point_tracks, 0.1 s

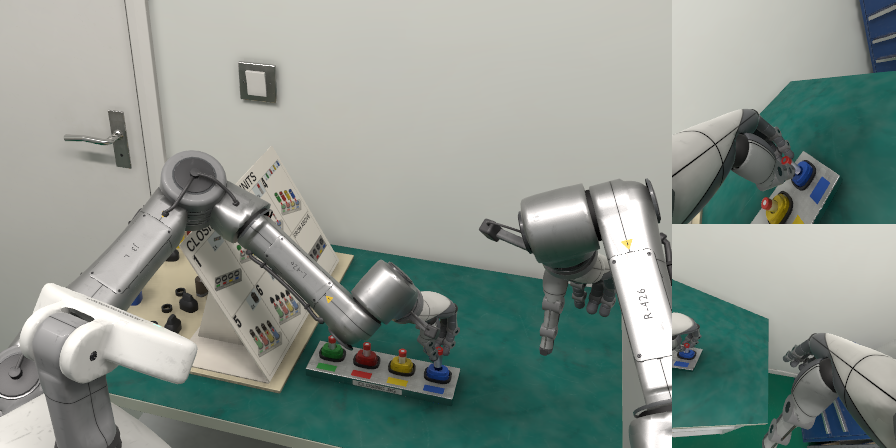R 308 132 1049, 0 86 50, 68 -37 64, 104, tips 9 -10 133, 25 112 135, 7 113 135, -11 113 131. L 177 222 1367, 9 81 57, -67 48 -58, 4, tips 17 -41 134, 26 -64 135, 7 -59 135, -11 -46 60. Base. Camera 959, 0 -86 -50
0: (577.7, 245.1, 0.989)
1: (540.1, 342.2, 1.010)
2: (585.4, 301.1, 1.089)
3: (0.009, -0.010, 0.133)
4: (0.025, 0.112, 0.135)
5: (0.007, 0.113, 0.135)
6: (-0.011, 0.113, 0.131)
10: (435.0, 297.7, 1.298)
11: (431.8, 353.5, 1.360)
12: (439.9, 345.7, 1.374)
13: (0.017, -0.041, 0.134)
14: (0.026, -0.064, 0.135)
15: (0.007, -0.059, 0.135)
16: (-0.011, -0.046, 0.060)
base: (0.000, 0.000, 0.000)

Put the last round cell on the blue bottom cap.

0: (577.5, 244.9, 0.989)
1: (540.0, 342.1, 1.010)
2: (585.3, 301.0, 1.089)
10: (434.8, 300.7, 1.301)
11: (432.4, 355.7, 1.364)
12: (439.1, 349.2, 1.376)
13: (0.013, -0.052, 0.130)
14: (0.024, -0.056, 0.133)
15: (0.007, -0.058, 0.135)
16: (-0.011, -0.046, 0.061)
